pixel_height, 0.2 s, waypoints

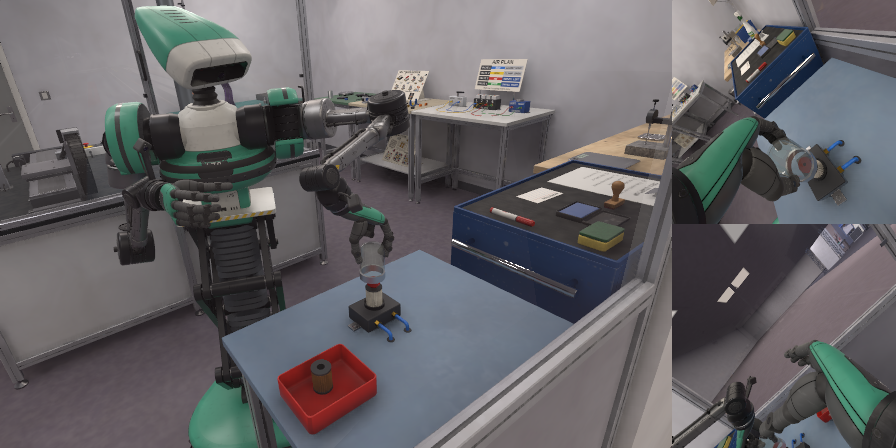R -244 258 751, 100 4 4, 4 -8 -100, 96, tips 15 -12 123, 21 106 124, 4 106 125, -13 107 122, -28 104 102. L 46 442 804, -1 100 0, -88 -1 -48, 48, tips 15 -16 124, 24 -80 125, 6 -78 125, -10 -43 56, -22 -42 51. Base. Camera 611, -3 41 91, 100 7 0

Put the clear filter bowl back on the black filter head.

R219193353t500500500 L370263144500491500485t502471493i499516497m500514496r500501500l501500500 B500500500
